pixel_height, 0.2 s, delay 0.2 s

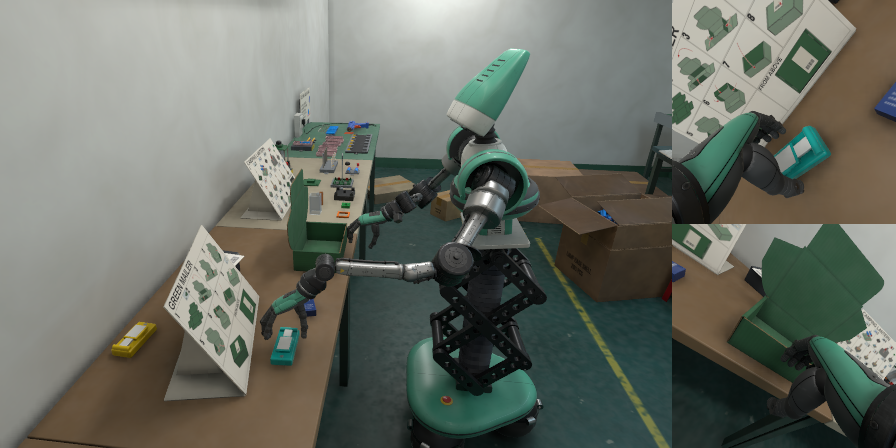R 89 753 1493, -27 96 3, -95 -27 13, 60, tips 15 9 124, 21 85 125, 4 84 125, -12 85 122, -28 87 109. L -136 776 1000, -2 98 -20, 100 0 -9, 78, tips 15 0 125, 21 -94 126, 4 -94 125, -13 -95 122, -28 -95 107. Base. Camera 824, 0 41 91, 100 0 0

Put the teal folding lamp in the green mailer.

R360241071t500500500i500501500m500500499r500500500l500500500 L286339022499499501501t500500500i500500500m500500500r500500500l500500500 B500500500
